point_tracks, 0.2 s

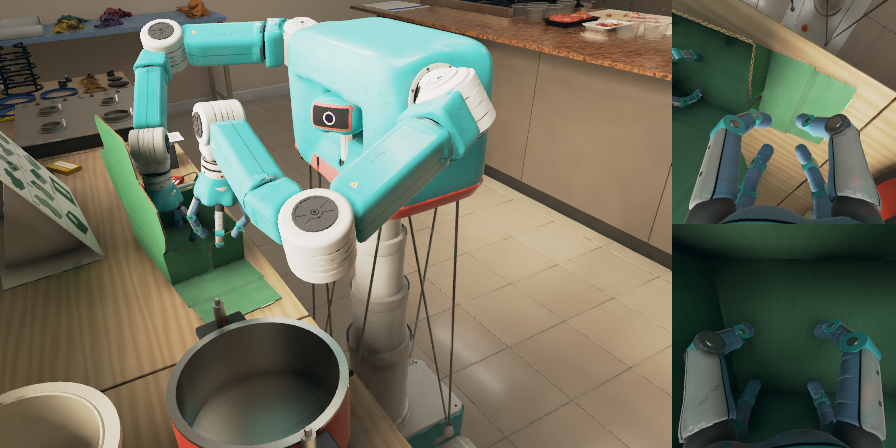R -367 27 1169, 3 87 50, -14 50 -86, 86, tips 0 -49 123, 50 0 123, 0 50 123, -50 0 123. L -210 14 955, -12 82 57, 98 0 21, 40, tips 0 26 123, 27 0 123, 0 -26 123, -27 0 124. Base. Camera 607, -4 -87 -50
0: (158.2, 186.1, 1.109)
1: (178.6, 223.1, 1.214)
2: (158.7, 247.9, 1.123)
3: (0.000, -0.049, 0.123)
4: (0.050, 0.000, 0.123)
5: (0.000, 0.050, 0.123)
6: (-0.050, 0.000, 0.123)
10: (218.8, 173.0, 0.887)
11: (235.8, 230.6, 0.961)
12: (202.1, 230.7, 0.949)
13: (0.000, 0.026, 0.123)
14: (0.027, 0.000, 0.123)
15: (0.000, -0.026, 0.123)
16: (-0.027, 0.000, 0.124)
base: (0.000, 0.000, 0.000)

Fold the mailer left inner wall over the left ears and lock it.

0: (159.4, 191.3, 1.116)
1: (179.8, 227.3, 1.221)
2: (160.5, 252.3, 1.132)
3: (0.000, -0.050, 0.123)
4: (0.045, 0.000, 0.124)
5: (0.000, 0.048, 0.124)
6: (-0.047, 0.000, 0.125)
10: (216.9, 179.1, 0.879)
11: (234.4, 233.3, 0.960)
12: (201.9, 239.8, 0.935)
14: (0.028, 0.000, 0.123)
15: (0.000, -0.027, 0.123)
16: (-0.028, 0.000, 0.123)
